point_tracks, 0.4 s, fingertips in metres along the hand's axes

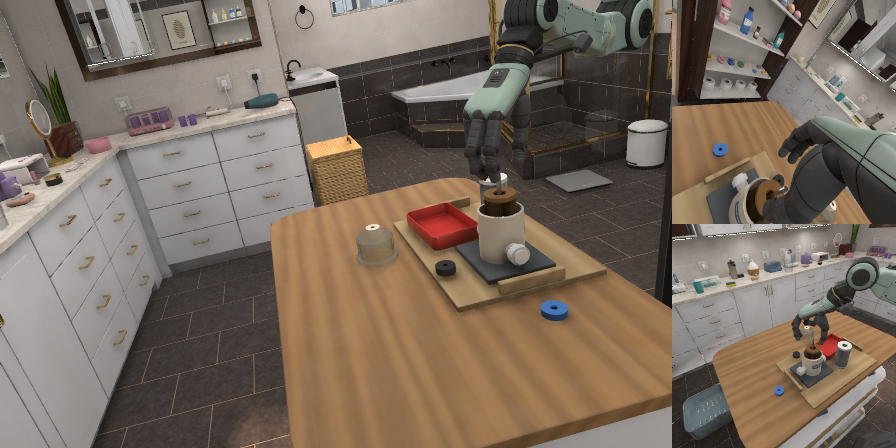R 290 -105 822, 18 91 38, -77 37 -52, 67, tips 19 13 149, 31 99 151, 8 99 150, -13 48 80. Camera 1271, -18 -90 -39
0: (499.4, 92.2, 0.776)
1: (517.0, 154.9, 0.844)
2: (487.4, 170.2, 0.799)
3 thumb: (0.019, 0.013, 0.149)
4 index: (0.031, 0.099, 0.151)
5 middle: (0.008, 0.099, 0.150)
6 ring: (-0.013, 0.048, 0.080)

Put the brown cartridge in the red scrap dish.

0: (493.3, 86.1, 0.790)
1: (511.3, 147.8, 0.859)
2: (481.8, 162.9, 0.814)
3 thumb: (0.020, 0.013, 0.149)
4 index: (0.031, 0.098, 0.151)
